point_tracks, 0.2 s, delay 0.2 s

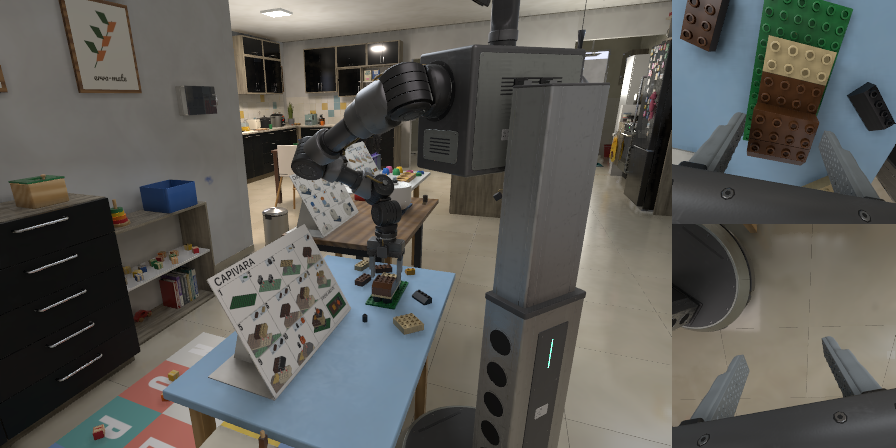R 666 34 1413, 3 95 30, 22 -30 93, 74. L 160 164 1249, 3 95 30, 92 9 -38, 74. Base. Camera 619, -3 -95 -30
0: (521.9, 200.3, 1.377)
1: (521.1, 236.6, 1.369)
2: (515.4, 228.3, 1.457)
10: (385.1, 239.0, 1.213)
11: (399.1, 276.2, 1.231)
12: (370.7, 272.0, 1.267)
base: (0.000, 0.000, 0.000)

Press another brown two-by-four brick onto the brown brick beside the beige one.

0: (521.9, 200.4, 1.377)
1: (521.1, 236.7, 1.369)
2: (515.4, 228.4, 1.457)
10: (384.5, 226.9, 1.262)
11: (399.7, 262.1, 1.286)
12: (368.9, 259.9, 1.312)
